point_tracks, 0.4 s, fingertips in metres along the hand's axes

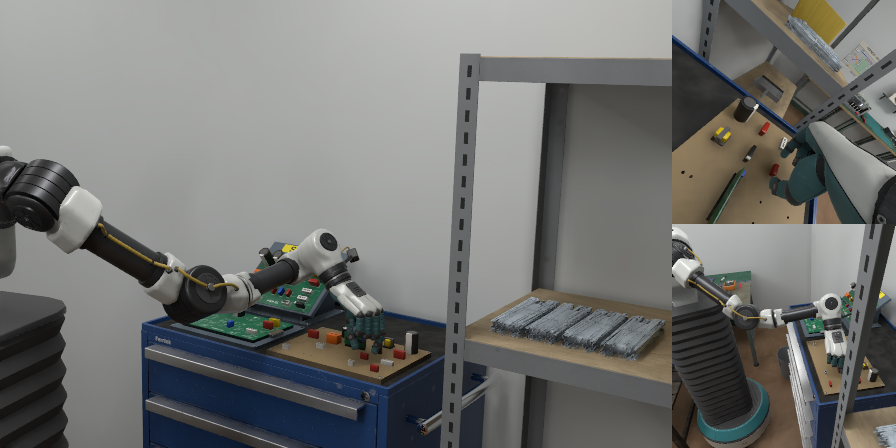R 61 254 1761, 0 99 15, 82 8 -56, 19, tips 15 23 125, 15 71 126, 6 43 74, -10 40 66, -21 39 60. Base. Camera 590, 3 -98 -18
0: (364.1, 288.3, 1.743)
1: (356.2, 342.8, 1.772)
2: (371.9, 345.9, 1.750)
3 thumb: (0.015, 0.023, 0.125)
4 index: (0.015, 0.071, 0.126)
5 middle: (0.006, 0.043, 0.074)
6 ring: (-0.010, 0.040, 0.066)
7 little: (-0.021, 0.039, 0.060)
base: (0.000, 0.000, 0.000)

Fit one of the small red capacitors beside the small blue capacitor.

0: (363.6, 294.0, 1.745)
1: (357.6, 348.7, 1.772)
2: (369.6, 351.1, 1.755)
3 thumb: (0.015, 0.029, 0.125)
4 index: (0.015, 0.064, 0.126)
5 middle: (0.006, 0.044, 0.074)
7 little: (-0.021, 0.039, 0.059)
